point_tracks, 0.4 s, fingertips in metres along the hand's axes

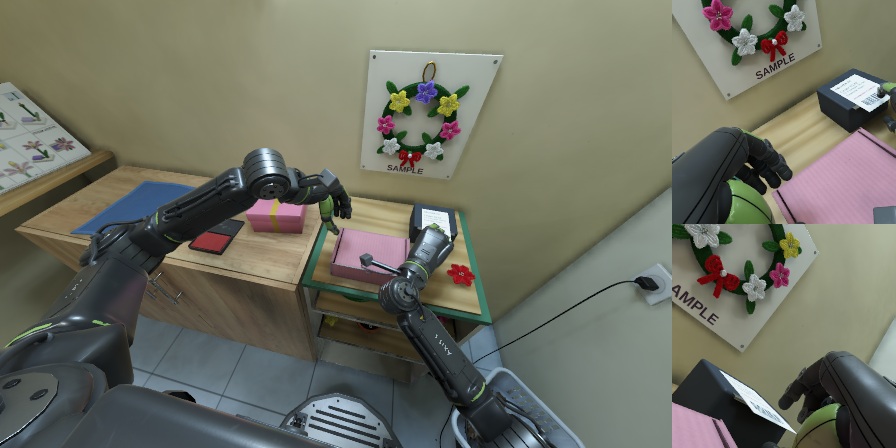R 256 42 600, 52 -2 85, 38 -89 -25, 20, tips 15 22 124, 15 71 125, 6 43 74, -10 40 66, -22 39 59. L 11 -5 532, 33 74 59, -45 67 -59, 40, tips 15 -19 124, 21 -74 125, 4 -75 125, -13 -75 121, -28 -77 109. Base. Camera 1345, 0 -70 -71
0: (421.8, 242.9, 0.498)
1: (427.0, 245.0, 0.605)
2: (434.2, 232.1, 0.595)
3 thumb: (0.015, 0.022, 0.124)
4 index: (0.015, 0.071, 0.125)
5 middle: (0.006, 0.043, 0.074)
6 ring: (-0.010, 0.040, 0.066)
7 little: (-0.022, 0.039, 0.059)
10: (321.5, 177.4, 0.461)
11: (334.1, 229.5, 0.514)
12: (345.1, 212.5, 0.550)
13 thumb: (0.015, -0.019, 0.124)
14 index: (0.021, -0.074, 0.125)
15 middle: (0.004, -0.075, 0.125)
16 ring: (-0.013, -0.075, 0.121)
17 little: (-0.028, -0.077, 0.109)
base: (0.000, 0.000, 0.000)

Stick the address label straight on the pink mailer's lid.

0: (424.8, 237.3, 0.512)
1: (429.2, 240.4, 0.619)
2: (436.3, 227.6, 0.609)
3 thumb: (0.014, 0.022, 0.125)
4 index: (0.015, 0.071, 0.126)
7 little: (-0.021, 0.039, 0.060)
10: (321.6, 177.4, 0.461)
11: (334.2, 229.4, 0.514)
12: (345.2, 212.6, 0.550)
16 ring: (-0.013, -0.074, 0.121)
